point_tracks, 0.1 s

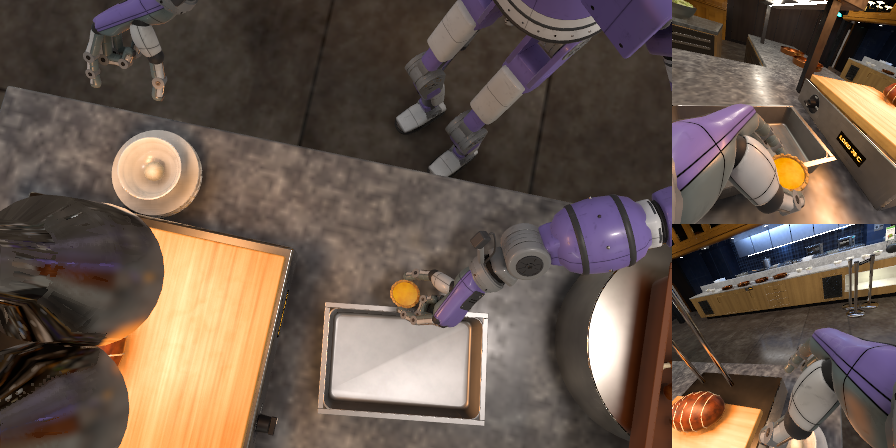R -291 -193 818, -15 80 57, -98 -21 3, 50, tips 15 2 124, 15 91 126, 7 44 74, -10 40 66. L 124 127 1042, -73 -7 67, 21 -97 13, 29, tips 15 -13 124, 15 -71 125, 6 -44 68, -10 -41 61. Camera 1157, -1 -14 -99
0: (120.4, -5.2, 0.749)
1: (149.6, 88.8, 0.817)
2: (100.7, 78.5, 0.819)
3: (0.015, 0.002, 0.124)
4: (0.015, 0.091, 0.126)
5: (0.007, 0.044, 0.074)
6: (-0.010, 0.040, 0.066)
10: (465.7, 306.4, 0.961)
11: (408.3, 281.4, 1.045)
12: (402.8, 308.9, 1.039)
13: (0.015, -0.013, 0.124)
14: (0.015, -0.071, 0.125)
15: (0.006, -0.044, 0.068)
16: (-0.010, -0.041, 0.061)

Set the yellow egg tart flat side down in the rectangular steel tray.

0: (120.2, -5.3, 0.749)
1: (149.6, 88.8, 0.817)
2: (100.4, 78.5, 0.819)
3: (0.014, 0.002, 0.124)
5: (0.007, 0.044, 0.075)
6: (-0.010, 0.040, 0.065)
10: (457.1, 336.9, 0.950)
11: (399.0, 313.6, 1.034)
12: (395.1, 333.3, 1.029)
13: (0.016, -0.018, 0.124)
14: (0.016, -0.067, 0.125)
15: (0.006, -0.044, 0.069)
